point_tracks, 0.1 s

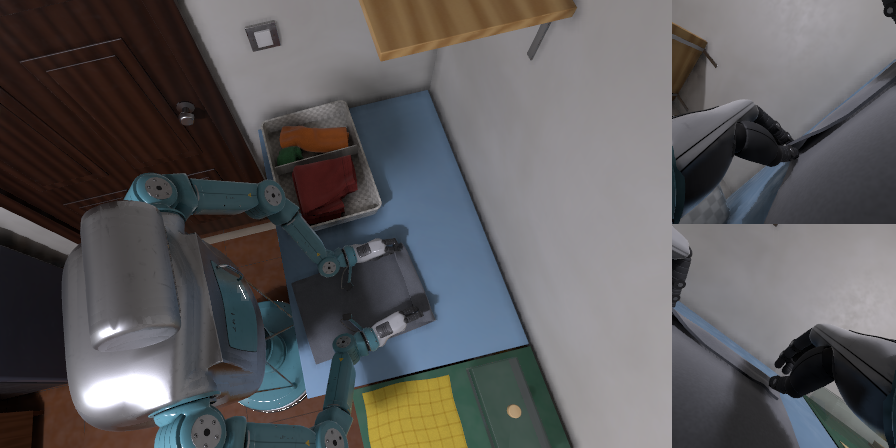R 223 262 1173, 73 -10 67, 55 -49 -68, 14, tips 15 33 124, 21 61 125, 4 62 125. L 186 79 1269, 77 -1 64, -55 49 67, 0, tips 18 -39 125, 22 -53 126, 4 -47 124. Base. Camera 2044, -7 -37 -93
0: (384.9, 324.3, 1.092)
1: (407.7, 315.0, 1.184)
2: (415.7, 311.0, 1.162)
3: (0.015, 0.033, 0.124)
4: (0.021, 0.061, 0.125)
5: (0.004, 0.062, 0.125)
10: (366.5, 250.0, 1.193)
11: (391.9, 249.4, 1.276)
12: (396.1, 246.6, 1.263)
13: (0.018, -0.039, 0.125)
14: (0.022, -0.053, 0.126)
15: (0.004, -0.047, 0.124)
base: (0.000, 0.000, 0.000)

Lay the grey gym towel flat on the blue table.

0: (384.9, 324.3, 1.092)
1: (407.7, 314.9, 1.185)
2: (415.6, 311.0, 1.162)
3: (0.015, 0.032, 0.124)
4: (0.021, 0.062, 0.125)
10: (365.0, 250.4, 1.193)
11: (390.5, 249.7, 1.276)
12: (394.7, 246.9, 1.262)
13: (0.019, -0.069, 0.112)
14: (0.019, -0.031, 0.116)
15: (0.005, -0.042, 0.121)
